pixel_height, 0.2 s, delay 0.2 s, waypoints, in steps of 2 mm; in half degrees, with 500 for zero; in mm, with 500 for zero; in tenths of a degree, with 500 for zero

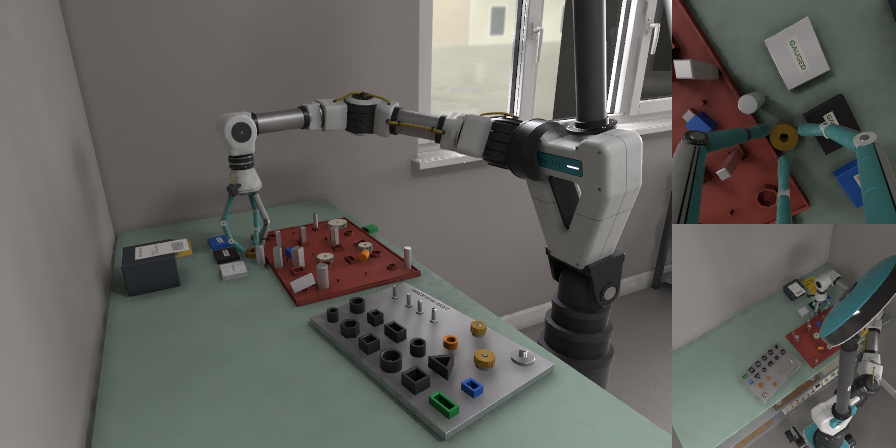R -236 434 1058, 0 100 0, -80 0 60, 41, tips 0 -27 200, 23 13 200, -24 13 199. Base. Camera 1301, -2 34 94, 100 5 0

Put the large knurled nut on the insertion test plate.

R251247431500501500499t500501500i500500500m501500501 B500499500
